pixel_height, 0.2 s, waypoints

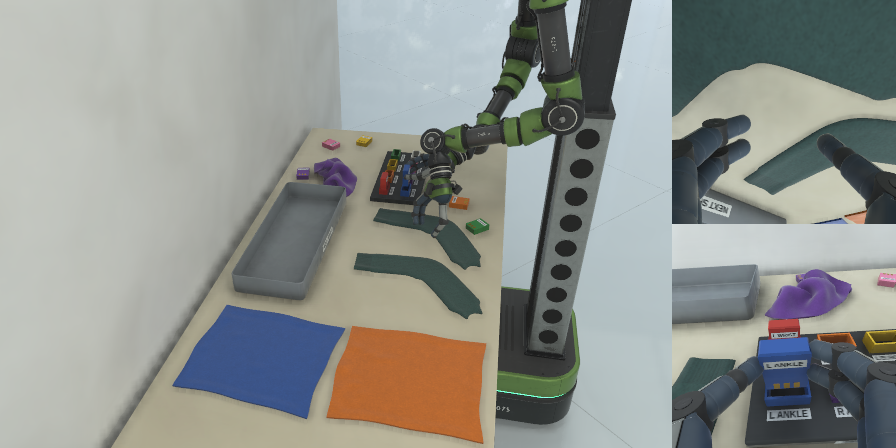R 197 985 1766, -88 42 23, 23 -4 97, 37, tips 0 -26 145, 12 29 146, -12 27 147. L 219 1013 1500, -28 95 -14, 47 0 -88, 57, tips 0 38 145, 12 -37 147, -12 -37 146. Base. Camera 1080, -2 55 83, 100 4 0

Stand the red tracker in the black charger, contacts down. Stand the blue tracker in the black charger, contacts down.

R409171095500500500485t500511497i500496499m500486496 L426225066500500500501t500500500i500499500m500500500 B500500500
